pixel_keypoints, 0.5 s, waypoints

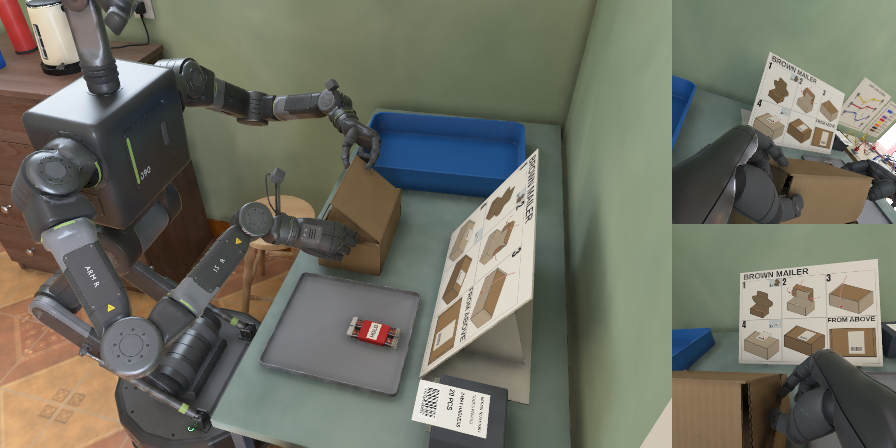R 22 28 1114, 47 17 87, 86 12 -49, 7, tips 17 32 124, 15 64 126, 6 44 74, -10 40 66, -21 39 60. L 54 -142 1236, -21 88 -43, -96 -9 28, 23, tips 17 -20 124, 16 -73 125, 6 -43 69, -9 -40 61, -20 -39 55. Base. Camera 1617, -5 -77 -63

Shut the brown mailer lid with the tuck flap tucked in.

R481509506502521507517524503t486489500i500500500m500500500l500500500 L525363515515423512528418509t499496500i500503499m500500499r499500499l499500499
